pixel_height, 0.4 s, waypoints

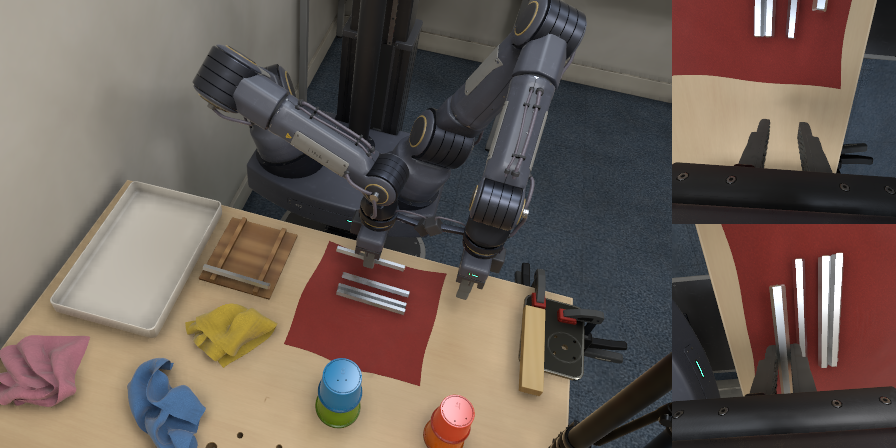R 122 930 700, 0 100 1, -31 1 -95, 13. L 291 896 619, 0 100 0, 31 0 95, 30. Base. Camera 988, 4 76 64, 100 -6 0

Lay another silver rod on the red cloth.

R379268024500500500495 L464284091
